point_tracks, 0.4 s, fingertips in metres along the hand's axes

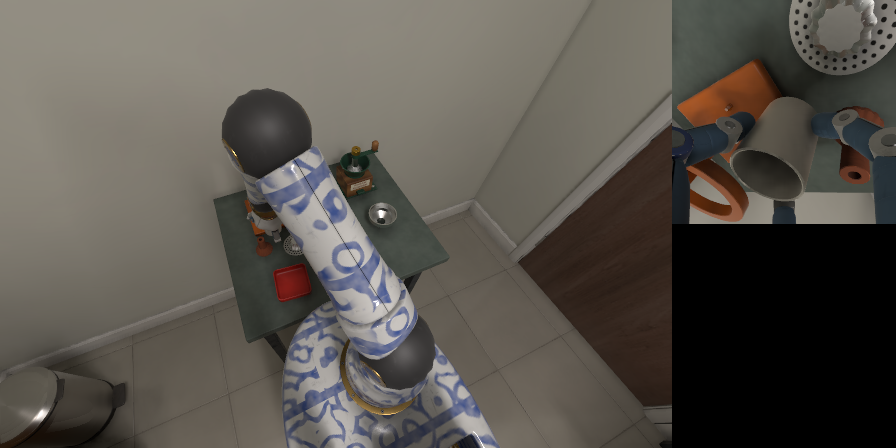R -194 0 876, -15 25 96, -62 73 -29, 48, tips 0 -33 146, 27 16 146, -28 16 146. Base. Head -24 55. Camera 782, 0 -58 -82
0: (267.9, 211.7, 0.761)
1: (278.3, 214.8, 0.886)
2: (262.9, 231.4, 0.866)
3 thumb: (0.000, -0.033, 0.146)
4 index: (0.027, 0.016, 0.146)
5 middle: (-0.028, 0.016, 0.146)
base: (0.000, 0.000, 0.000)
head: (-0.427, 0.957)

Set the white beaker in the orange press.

0: (267.1, 208.1, 0.788)
1: (275.7, 213.3, 0.911)
2: (264.0, 225.9, 0.896)
3 thumb: (0.000, -0.025, 0.144)
4 index: (0.018, 0.011, 0.143)
5 middle: (-0.019, 0.010, 0.143)
head: (-0.425, 0.956)
